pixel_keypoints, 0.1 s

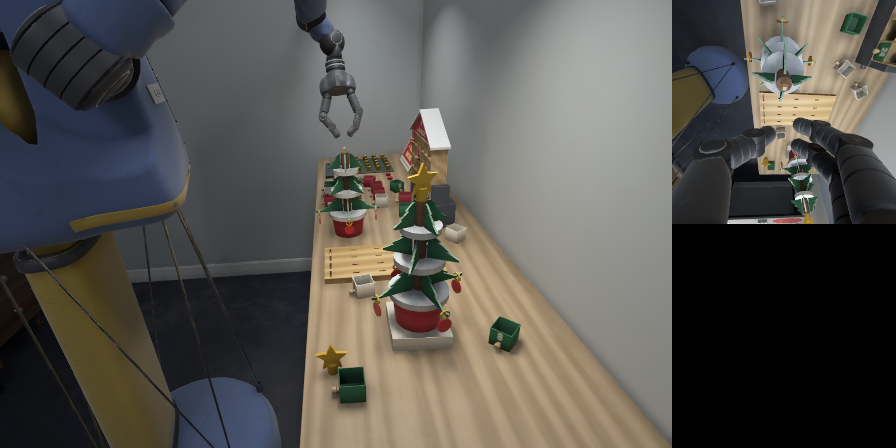R 23 -290 1162, 13 99 9, 99 -13 -3, 20, tips 0 -22 177, 15 21 178, -15 21 178. Base. Camera 611, -6 -90 -43

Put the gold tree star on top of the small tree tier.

R502299474499361474515359473t500500500i500500500m500500500
